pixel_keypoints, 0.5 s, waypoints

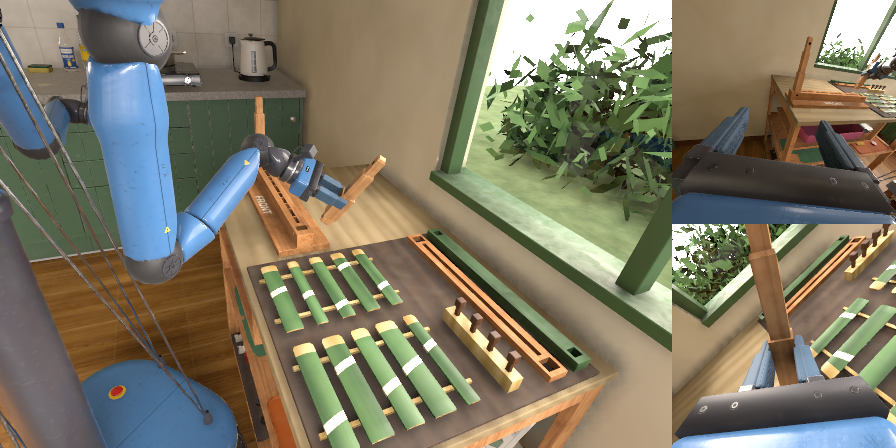R 13 -63 928, 85 45 28, -17 73 -66, 29. L -674 -341 1287, 97 13 20, 11 52 -85, 94. Base. Camera 589, 7 -85 -52

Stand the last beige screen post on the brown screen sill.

R421445496470443494472450513 L259336500 B500500500
